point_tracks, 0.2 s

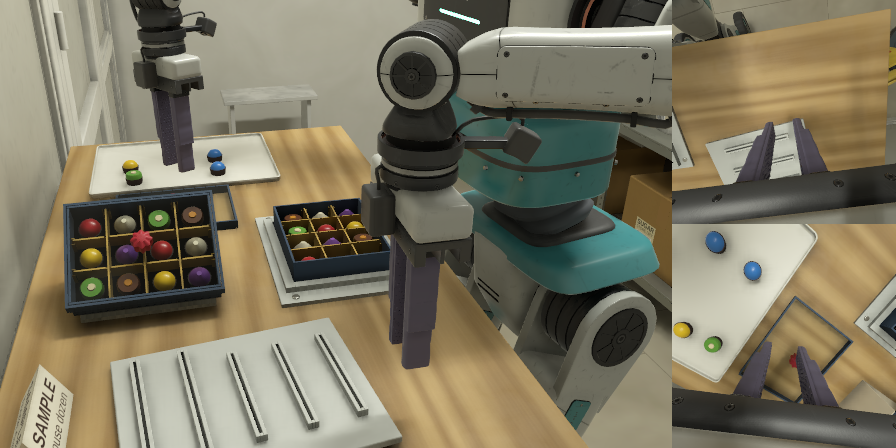R -249 -101 1098, 3 92 40, 66 28 -69, 37. L 68 110 649, 0 90 44, 22 43 -87, 28. Base. Camera 475, 0 -90 -45
0: (167.4, 83.2, 1.049)
1: (168.1, 155.2, 1.118)
2: (186.6, 163.1, 1.078)
10: (414.7, 225.7, 0.596)
11: (416.5, 356.4, 0.628)
12: (400.2, 326.5, 0.670)
base: (0.000, 0.000, 0.000)

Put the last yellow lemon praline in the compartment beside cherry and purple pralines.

0: (150.5, 77.6, 1.082)
1: (150.2, 147.3, 1.151)
2: (170.2, 154.8, 1.115)
10: (414.9, 225.8, 0.596)
11: (416.6, 356.5, 0.628)
12: (400.3, 326.6, 0.670)
